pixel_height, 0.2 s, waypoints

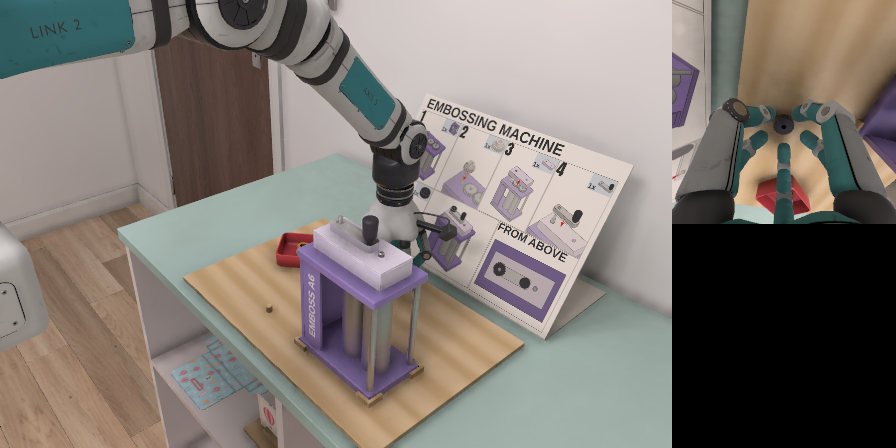R 98 612 848, 0 100 -1, -100 0 -6, 43, tips 0 -30 147, 28 -9 147, 17 24 147, -17 23 146, -28 -9 147. Base. Camera 653, 0 52 86, 100 -1 0

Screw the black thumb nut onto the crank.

R388279028500500500501t500500500i500500500m501500500r500500500l500500500
